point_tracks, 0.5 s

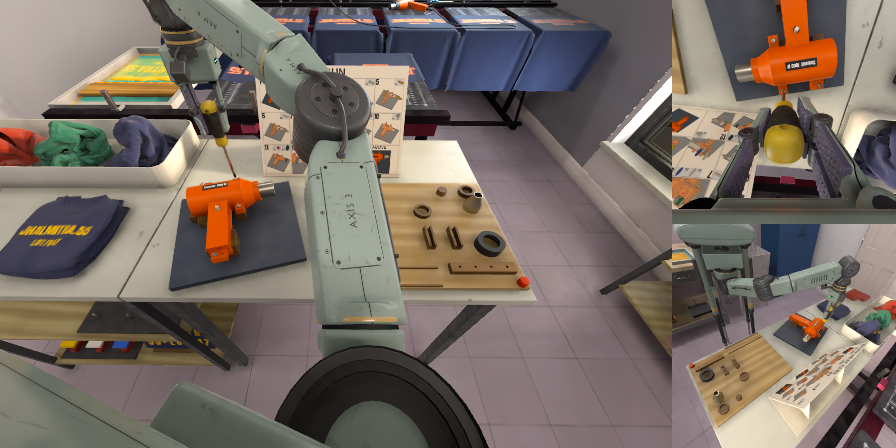R -267 -221 577, -1 67 75, -99 8 -8, 30. Base. Head 20 50. Camera 535, 0 -64 -77
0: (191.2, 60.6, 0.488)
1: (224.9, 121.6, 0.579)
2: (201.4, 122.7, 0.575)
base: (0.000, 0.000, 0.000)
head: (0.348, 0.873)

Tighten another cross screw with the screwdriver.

0: (190.6, 56.2, 0.485)
1: (222.3, 119.0, 0.574)
2: (202.7, 119.9, 0.571)
